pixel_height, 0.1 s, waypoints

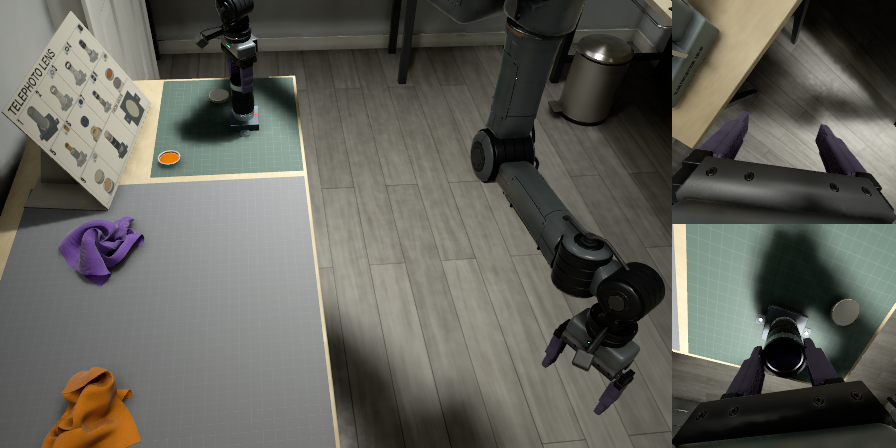R -209 883 1365, 0 100 0, -57 0 82, 54. L 419 881 524, -8 99 -9, -59 3 81, 94. Base. Camera 1008, 3 71 70, 100 -4 0

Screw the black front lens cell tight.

R240081125500552500492 L575380128 B500500500
